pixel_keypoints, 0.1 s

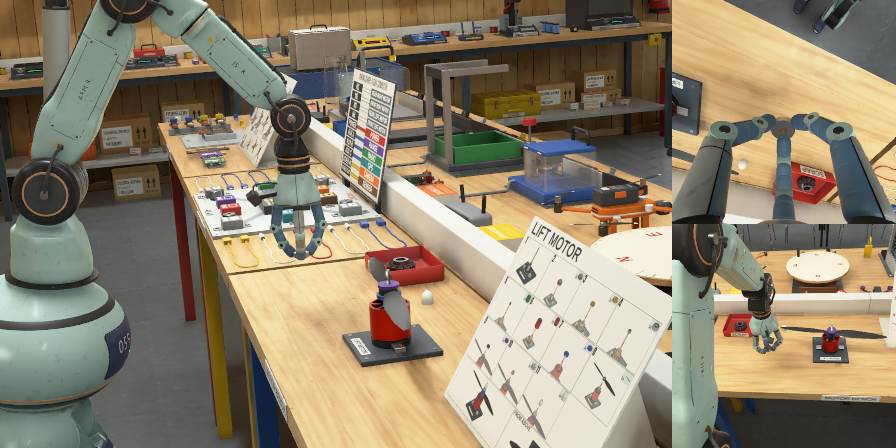R -66 48 1999, 6 97 25, -8 -24 97, 22, tips 0 -19 146, 16 9 147, -17 10 146. Base. Camera 662, -6 -97 -25

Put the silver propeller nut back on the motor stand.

R473427479478527483476521476t500508497i489495495m511494495
